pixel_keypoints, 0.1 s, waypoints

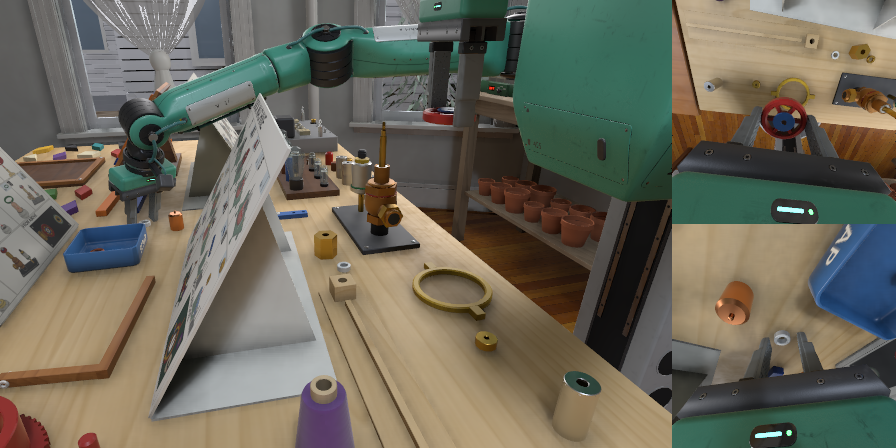R -392 -12 858, -27 78 56, -60 32 -73, 36. L 130 -129 484, 1 92 39, -20 -38 90, 59. Base. Camera 344, 0 -92 -40

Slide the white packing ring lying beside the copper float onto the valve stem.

R308414500312487485303492516 L624154500600324491626337510 B500500500
